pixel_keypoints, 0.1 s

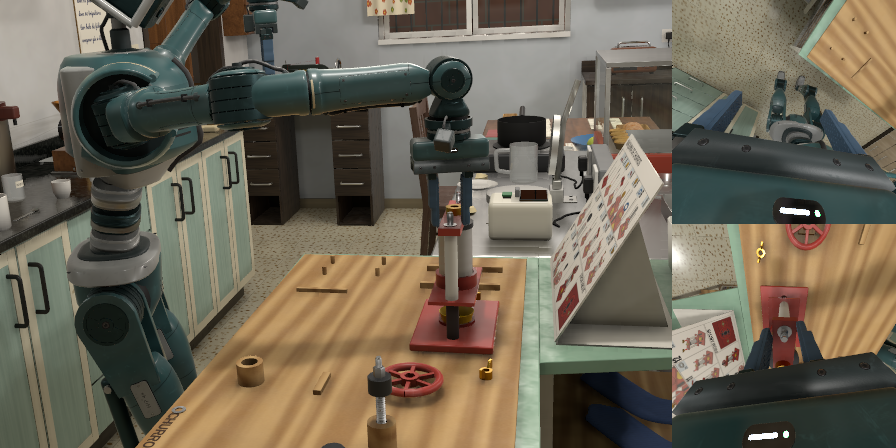R 173 -11 1249, 6 96 27, -100 6 -1, 35. L -147 -342 1794, 6 96 27, 13 26 -96, 110. Base. Camera 1442, -6 -96 -27

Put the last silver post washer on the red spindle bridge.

R611359497 L427180500
